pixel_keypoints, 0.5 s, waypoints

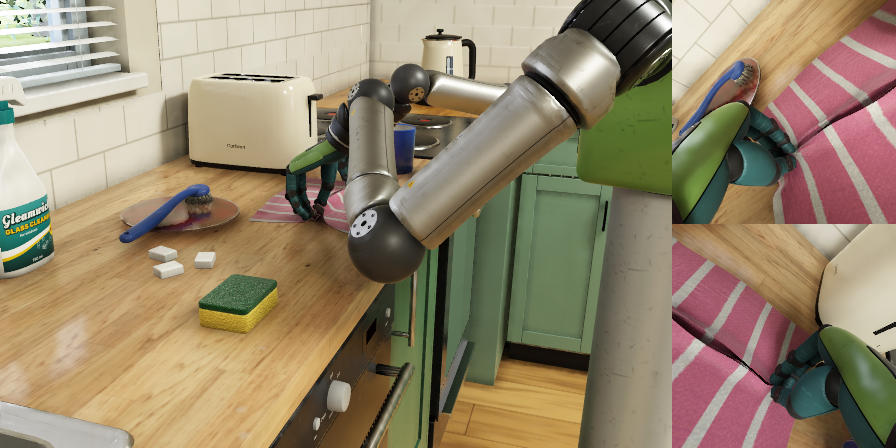R 31 -86 1421, -2 95 32, -93 -13 34, 0, tips 14 37 124, 22 49 125, 5 49 125, -12 47 122, -27 49 110. L -38 -23 1236, -1 95 31, 92 13 -36, 0, tips 16 -43 124, 21 -58 125, 4 -53 126, -13 -50 121, -27 -52 110. Camera 391, 1 -95 -32

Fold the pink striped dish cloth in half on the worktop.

R516314491519407491510405491t503520492i498487494m500495498l500500500 L477342490483448489471446491t501479491i499510496m500508496r500500500l500500500
